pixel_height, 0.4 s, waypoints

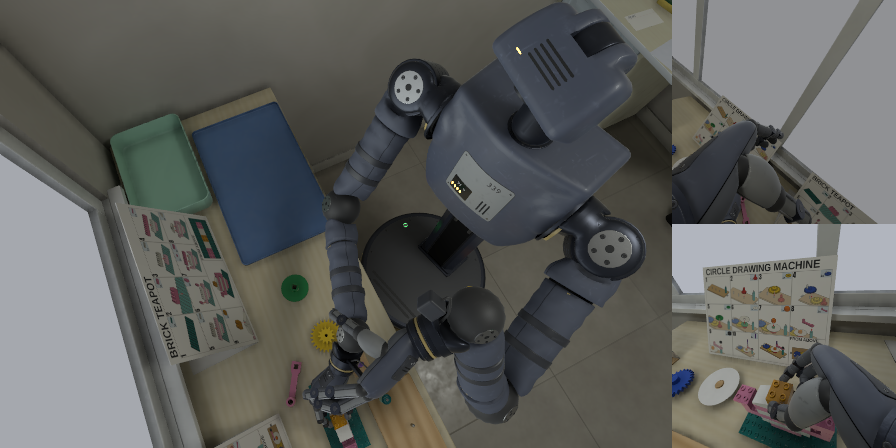R 3 1018 -90, 29 74 -61, -91 1 -42, 17, tips 17 25 125, 15 68 126, 6 45 63, -10 43 56, -22 42 51. L -17 619 31, -84 48 27, 29 -4 96, 96, tips 15 12 123, 21 -106 124, 4 -106 125, -13 -107 122, -28 -104 102. Base. Camera 1160, 0 93 36, 100 0 0

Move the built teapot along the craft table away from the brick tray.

R337418144500500500507t500494500i500505500m500499503r500498502l500499502 L324354542 B500500500
